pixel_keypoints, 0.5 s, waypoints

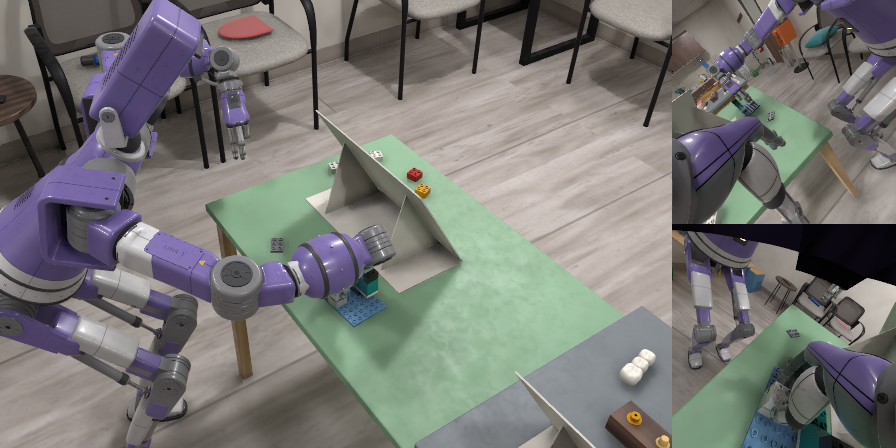R 3 142 1592, -1 77 64, -57 -53 62, 25, tips 15 25 124, 25 65 126, 6 66 125, -10 43 56. L -274 -218 1923, 1 76 65, -30 -62 72, 96, tips 15 12 123, 24 -102 126, 6 -106 125, -10 -40 66. Base. Camera 1913, -1 -76 -65

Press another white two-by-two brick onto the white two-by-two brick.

R501539504504604507496591501t504535486i496479492m499485494r500500500 L394321500t500500501i500496498m499499500r500500500 B500500500
